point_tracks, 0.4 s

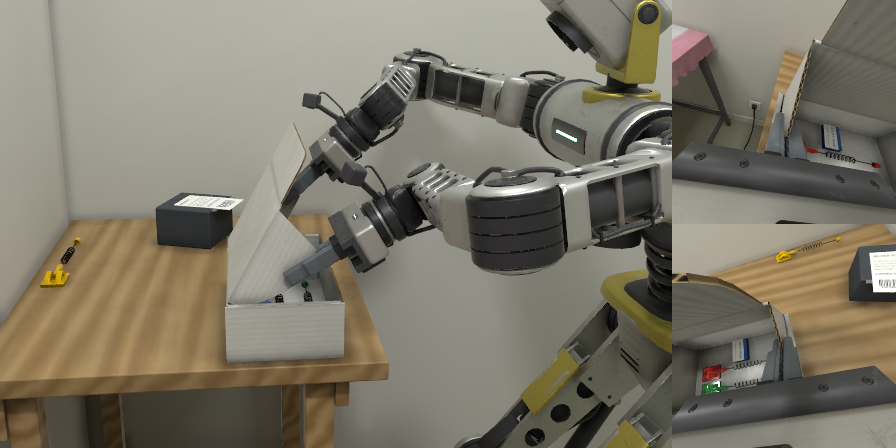R -78 -46 1291, -73 67 13, -9 -28 96, 2. L -55 65 1042, -86 51 3, -15 -31 94, 2. Base. Camera 485, 1 -96 -29
0: (340.7, 143.5, 1.276)
1: (286.9, 196.1, 1.280)
2: (286.4, 192.7, 1.301)
10: (371.9, 225.3, 1.038)
11: (292.2, 269.3, 1.052)
12: (293.9, 275.5, 1.032)
base: (0.000, 0.000, 0.000)

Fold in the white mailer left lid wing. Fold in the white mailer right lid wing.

0: (350.2, 155.2, 1.283)
1: (291.9, 202.2, 1.284)
2: (291.3, 198.6, 1.306)
10: (379.0, 240.3, 1.046)
11: (295.4, 276.1, 1.057)
12: (297.2, 282.7, 1.035)
